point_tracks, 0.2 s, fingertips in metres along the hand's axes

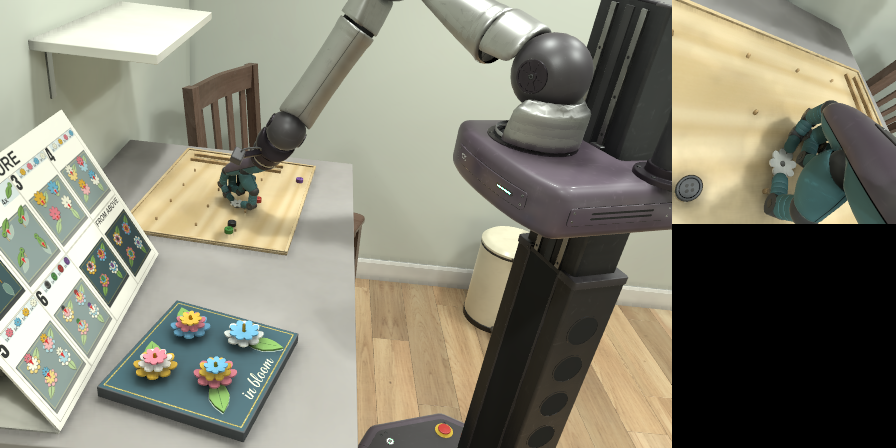R -216 -41 1289, -11 87 48, -77 -38 51, 13, tips 17 26 107, 18 65 108, 6 44 74, -10 41 66, -21 39 59. Base. Camera 1429, 11 -87 -48
0: (238.3, 153.9, 1.232)
1: (241.9, 207.3, 1.281)
2: (231.5, 201.8, 1.298)
3 thumb: (0.017, 0.026, 0.107)
4 index: (0.018, 0.065, 0.108)
5 middle: (0.006, 0.044, 0.074)
6 ring: (-0.010, 0.041, 0.066)
7 little: (-0.021, 0.039, 0.059)
base: (0.000, 0.000, 0.000)

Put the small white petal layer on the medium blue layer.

0: (238.2, 154.2, 1.232)
1: (239.7, 206.5, 1.285)
2: (233.5, 203.2, 1.295)
3 thumb: (0.017, 0.029, 0.105)
4 index: (0.018, 0.060, 0.106)
5 middle: (0.006, 0.044, 0.071)
6 ring: (-0.010, 0.041, 0.063)
7 little: (-0.021, 0.039, 0.057)
